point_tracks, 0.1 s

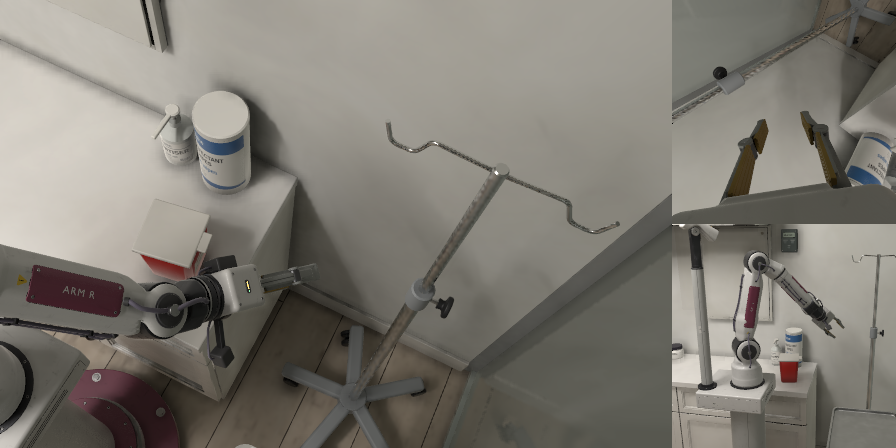R -68 86 1069, 60 -8 79, -75 26 60, 58. Camera 1338, 10 -42 -90
0: (238.2, 289.3, 0.974)
1: (310.3, 271.6, 1.046)
2: (275.2, 282.1, 1.093)

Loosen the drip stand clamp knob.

0: (278.2, 320.1, 0.951)
1: (347.9, 289.4, 1.019)
2: (314.6, 306.3, 1.067)
